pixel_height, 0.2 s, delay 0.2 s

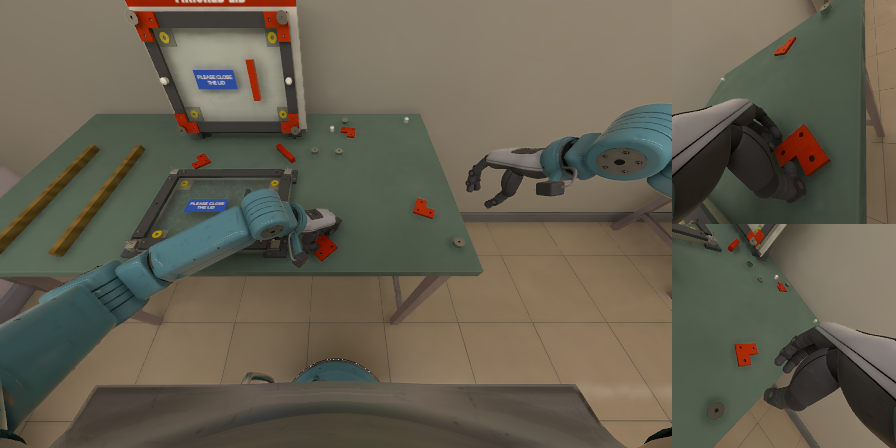R 319 363 333, 0 100 1, -31 -1 95, 34, tips 15 22 125, 24 71 125, 6 71 125. L -34 500 295, 0 100 0, -72 0 -70, 24, tips 16 -20 106, 16 -74 108, 6 -43 75. Base. Head 0 55. Camera 501, 0 82 57, 100 0 0

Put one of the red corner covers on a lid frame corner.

Rt500500500i500500500m500500500 L322241000500500500495t501496500i501505500m500500500 B500500500 E501500
